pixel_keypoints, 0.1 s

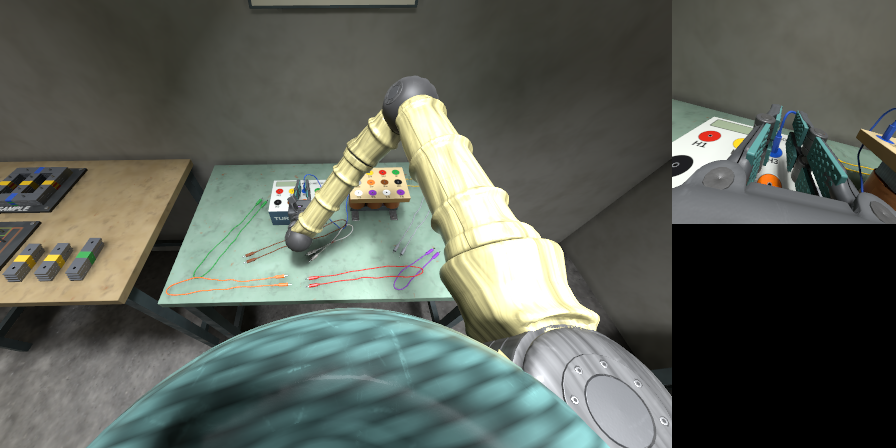R -124 -137 929, -2 -80 61, 100 -1 2, 18. Base. Head -16 53. Camera 810, 0 -60 -80

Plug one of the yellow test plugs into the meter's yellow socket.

R464487466461448468471448468 B500500500 E500500
